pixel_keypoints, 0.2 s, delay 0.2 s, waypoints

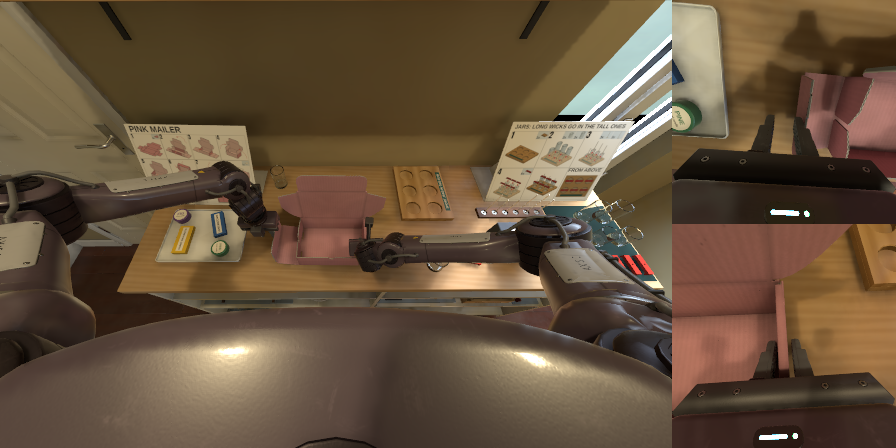R 104 60 809, 7 -13 99, 100 -4 -7, 20. L -232 32 763, 0 43 90, 100 1 0, 26. Base. Head 0 60. Camera 763, 0 -50 -87

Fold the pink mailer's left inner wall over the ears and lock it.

R529538515521525512532524512 L419488489441511490423511493 B500500500 E501500
